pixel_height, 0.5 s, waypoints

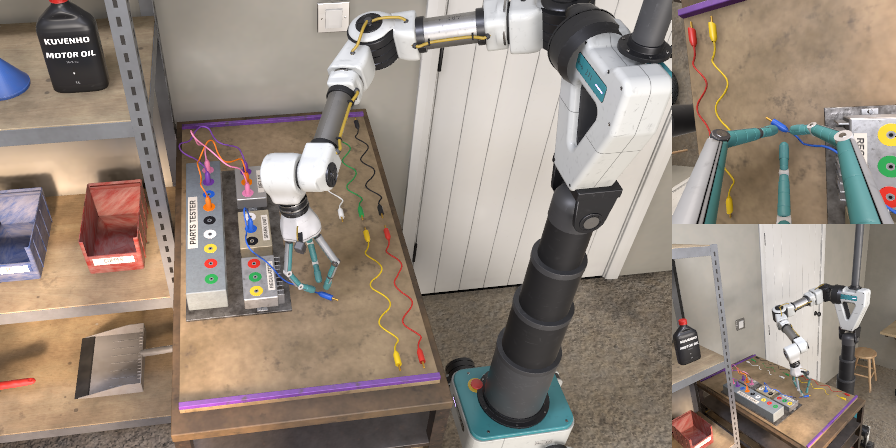R -18 1180 1027, 23 97 -11, -87 26 42, 21, tips 0 -17 200, 14 8 199, -15 9 199. Base. Camera 1229, 1 70 72, 100 -2 0

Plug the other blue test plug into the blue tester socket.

R324292024494497488499t500500500i500500500m501500500 B500500500
